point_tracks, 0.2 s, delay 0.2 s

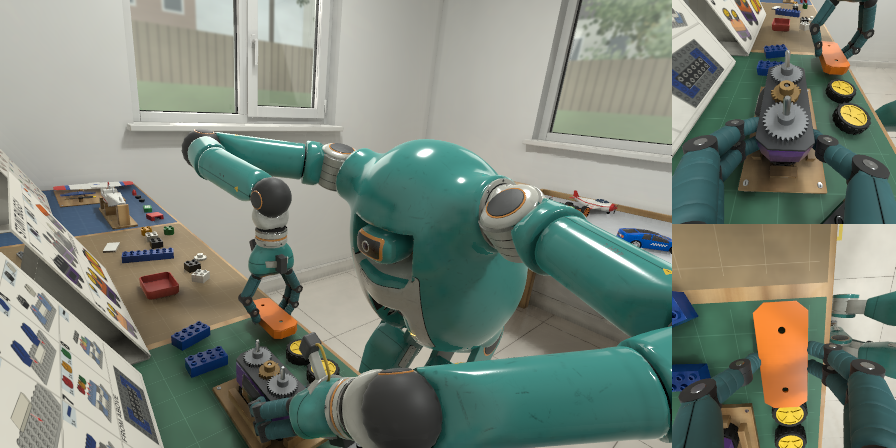R -129 174 772, -6 95 32, 78 -16 60, 46, tips 0 -33 145, 12 31 147, -12 31 147. L -69 244 529, -55 32 77, 78 -14 61, 45, tips 0 32 145, 12 -31 146, -12 -30 146. Base. Camera 1255, 6 -95 -31
0: (270.3, 254.7, 0.734)
1: (255.1, 315.0, 0.752)
2: (284.5, 305.3, 0.792)
3: (0.000, -0.033, 0.145)
4: (0.012, 0.031, 0.147)
5: (-0.012, 0.031, 0.147)
10: (331.8, 405.0, 0.436)
11: (304.2, 391.6, 0.549)
12: (263.0, 411.7, 0.509)
13: (0.000, 0.032, 0.145)
14: (0.012, -0.031, 0.146)
15: (-0.012, -0.030, 0.146)
base: (0.000, 0.000, 0.000)

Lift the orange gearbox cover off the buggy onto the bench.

0: (270.1, 265.8, 0.740)
1: (258.4, 324.2, 0.763)
2: (281.1, 316.3, 0.794)
3: (0.000, -0.016, 0.140)
4: (0.012, 0.018, 0.144)
5: (-0.012, 0.018, 0.144)
10: (331.8, 408.4, 0.437)
11: (299.9, 396.8, 0.545)
12: (268.3, 412.5, 0.514)
13: (0.000, -0.001, 0.133)
14: (0.012, -0.006, 0.138)
15: (-0.012, -0.005, 0.138)
